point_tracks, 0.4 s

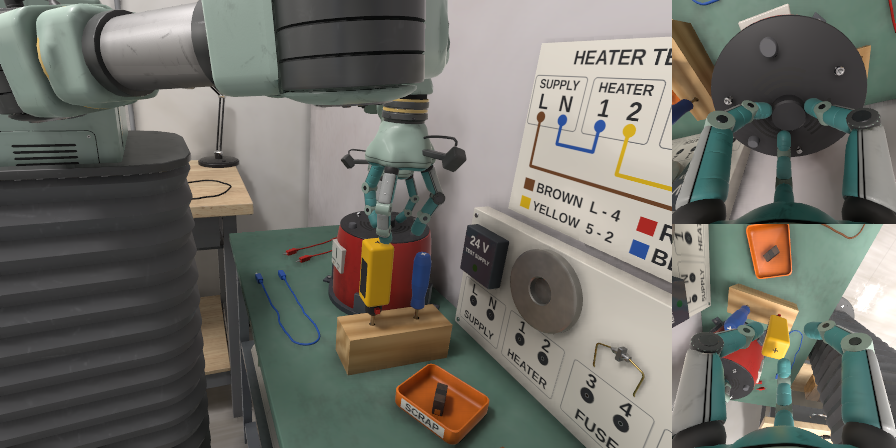R 83 3 597, -5 94 35, -99 0 -12, 53, tips 0 -35 147, 30 17 147, -30 17 147. L 108 -17 875, -5 94 35, -55 -31 78, 42, tips 0 35 145, 21 -13 146, -24 -14 146. Base. Camera 481, 5 -93 -35
0: (400.9, 141.7, 0.554)
1: (416.9, 224.9, 0.601)
2: (367.5, 224.7, 0.592)
3: (0.000, -0.035, 0.147)
4: (0.030, 0.017, 0.147)
5: (-0.030, 0.017, 0.147)
10: (391.0, 159.2, 0.833)
11: (376.7, 210.8, 0.899)
12: (395.3, 219.5, 0.851)
13: (0.000, 0.035, 0.145)
14: (0.021, -0.013, 0.146)
15: (-0.024, -0.014, 0.146)
base: (0.000, 0.000, 0.000)

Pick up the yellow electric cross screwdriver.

0: (392.3, 137.3, 0.582)
1: (396.7, 211.3, 0.652)
2: (372.0, 223.4, 0.596)
5: (-0.031, 0.018, 0.147)
10: (374.5, 120.8, 0.837)
11: (366.4, 177.2, 0.900)
12: (384.7, 181.6, 0.836)
13: (0.000, 0.036, 0.145)
14: (0.030, -0.017, 0.146)
15: (-0.029, -0.017, 0.146)
